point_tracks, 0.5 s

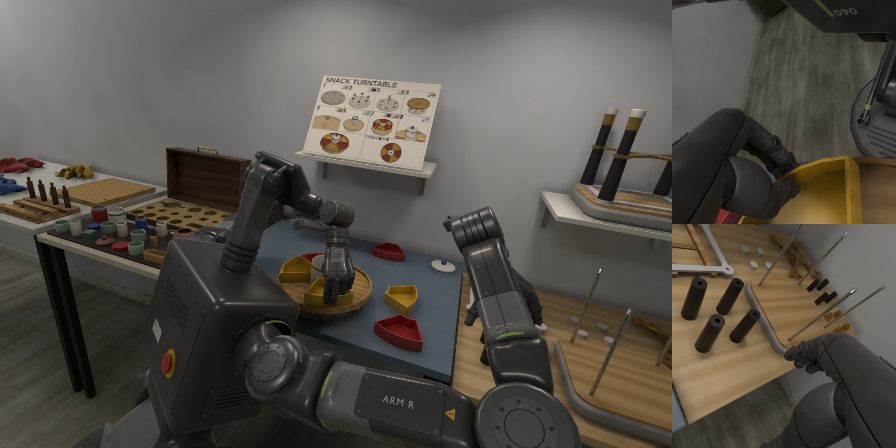R 317 186 694, -8 93 37, 97 -2 25, 96, tips 15 -12 123, 21 106 124, 4 106 125, -13 107 122, -28 104 102. L -17 193 902, -9 92 39, -10 -39 91, 0, tips 15 -37 124, 23 -50 125, 6 -50 125, -10 -43 56, -22 -42 51. Base. Camera 594, 8 -93 -37
0: (510.9, 263.3, 0.650)
1: (469.4, 319.2, 0.680)
2: (519.5, 314.4, 0.708)
3: (0.015, -0.012, 0.123)
4: (0.021, 0.106, 0.124)
5: (0.004, 0.106, 0.125)
6: (-0.013, 0.107, 0.122)
7: (-0.028, 0.104, 0.102)
10: (332.2, 257.1, 0.856)
11: (328.0, 295.8, 0.911)
12: (328.7, 300.3, 0.893)
13: (0.015, -0.037, 0.124)
14: (0.023, -0.050, 0.125)
15: (0.006, -0.050, 0.125)
16: (-0.010, -0.043, 0.056)
17: (-0.022, -0.042, 0.051)
base: (0.000, 0.000, 0.000)

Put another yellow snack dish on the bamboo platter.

0: (510.9, 263.2, 0.650)
1: (469.3, 319.2, 0.680)
2: (519.5, 314.4, 0.708)
6: (-0.013, 0.103, 0.122)
10: (332.0, 260.0, 0.858)
11: (327.9, 298.4, 0.914)
12: (328.6, 303.1, 0.896)
13: (0.021, -0.079, 0.097)
14: (0.017, -0.028, 0.113)
15: (0.004, -0.029, 0.110)
16: (-0.010, -0.042, 0.056)
